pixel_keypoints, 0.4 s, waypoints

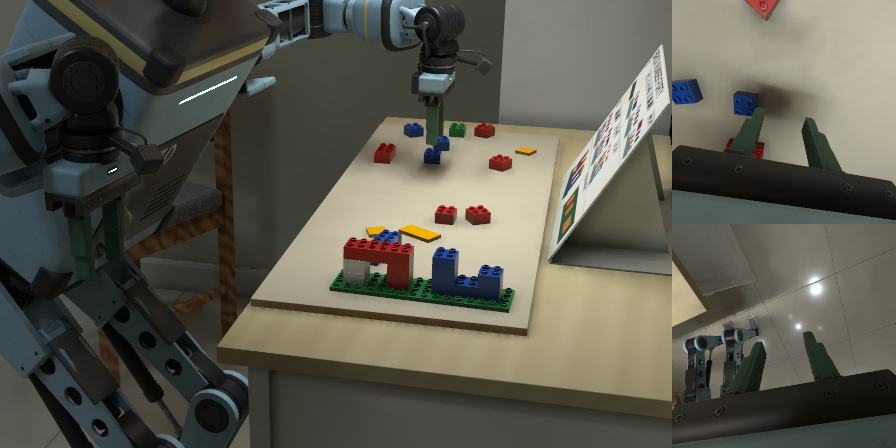R -260 39 1183, -1 93 37, -39 34 -86, 46. L 185 -169 2014, -1 93 36, -28 34 -90, 46. Base. Camera 1436, 0 -93 -36

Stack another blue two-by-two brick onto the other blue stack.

R257396500 L598281532593378532600364531 B500500500
